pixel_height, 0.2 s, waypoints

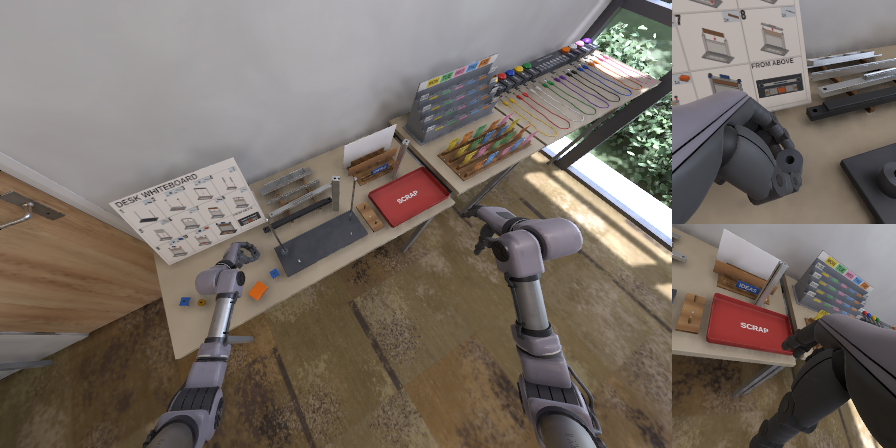R 400 598 277, 0 100 0, 0 0 100, 96, tips 15 -12 123, 26 105 124, 5 106 125, -16 106 122, -40 102 103. L -327 846 302, 47 84 27, 49 0 -87, 22, tips 14 -26 124, 22 -64 125, 5 -62 125, -11 -40 59, -27 -38 54. Base. Head 0 63. Camera 891, 0 89 45, 100 0 0

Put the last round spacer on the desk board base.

Rt500500500 L252251057500500500485t503477493i499512496m500510496r500499498l500499499
